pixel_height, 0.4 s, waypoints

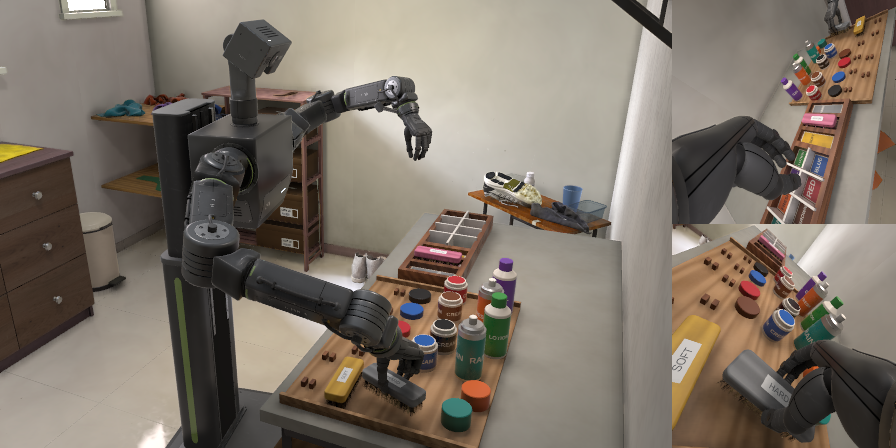R 105 661 896, 0 100 0, 71 0 71, 36, tips 13 12 104, 20 61 105, 6 61 105, -8 35 48, -18 35 43. L 224 461 1680, 0 100 0, -52 0 86, 15, tips 13 -25 105, 20 -53 105, 5 -54 105, -9 -34 55, -18 -33 50. Base. Camera 734, 0 37 93, 100 0 0

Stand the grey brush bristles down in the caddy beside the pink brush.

R404327129499499500485t502521495i499490497m499489496r500499501l500499501 L413154273500500500501t499500499i500500500m500499500r500500499l501500499 B500500500
